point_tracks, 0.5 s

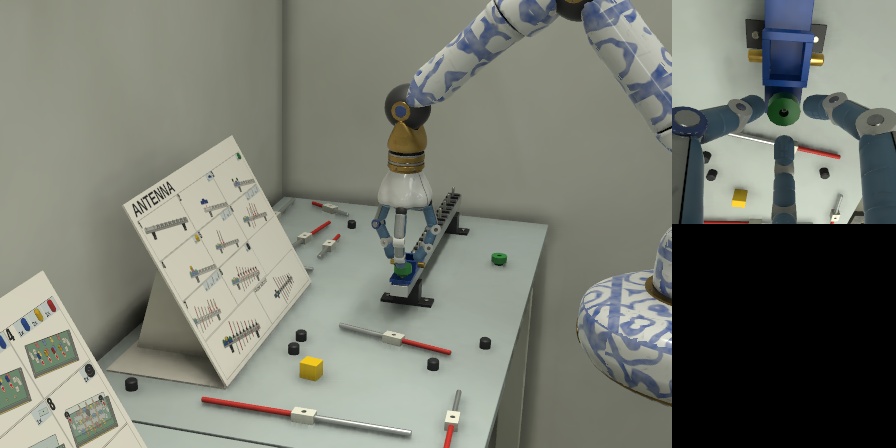R 113 51 1715, -1 95 33, 74 22 -64, 35, tips 0 -25 146, 22 13 147, -22 13 146. Base. Camera 713, 2 -94 -33
0: (404.5, 184.8, 1.676)
1: (389.7, 249.5, 1.732)
2: (415.4, 257.5, 1.697)
3: (0.000, -0.025, 0.146)
4: (0.022, 0.013, 0.147)
5: (-0.022, 0.013, 0.146)
base: (0.000, 0.000, 0.000)

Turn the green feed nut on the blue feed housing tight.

0: (405.0, 185.1, 1.675)
1: (393.0, 251.4, 1.725)
2: (413.1, 256.3, 1.704)
3: (0.000, -0.017, 0.146)
4: (0.014, 0.008, 0.147)
5: (-0.016, 0.009, 0.147)
